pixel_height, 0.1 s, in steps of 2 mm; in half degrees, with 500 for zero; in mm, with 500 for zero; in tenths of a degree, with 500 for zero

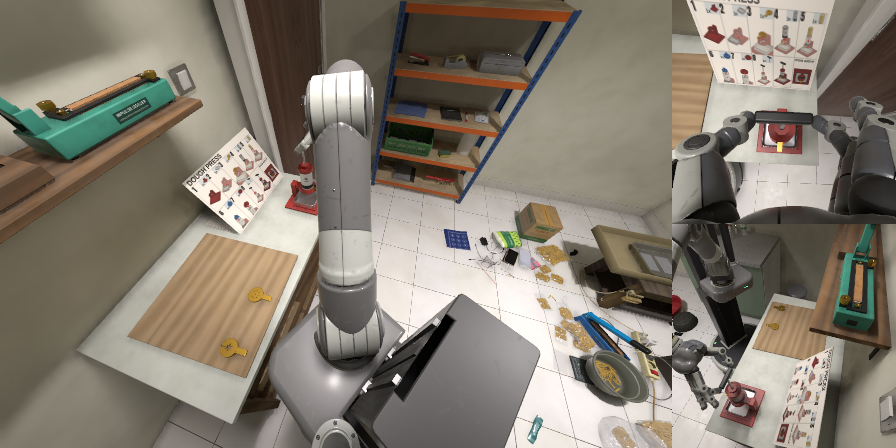R -125 496 794, -63 75 20, 29 -1 96, 75, tips 0 -50 176, 30 94 177, 0 48 178, -30 105 172. Base. Camera 1627, 0 79 61, 100 0 0

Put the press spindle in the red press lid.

R302141566491507470485t500508499i500500500m500486499r500503497 B500500500
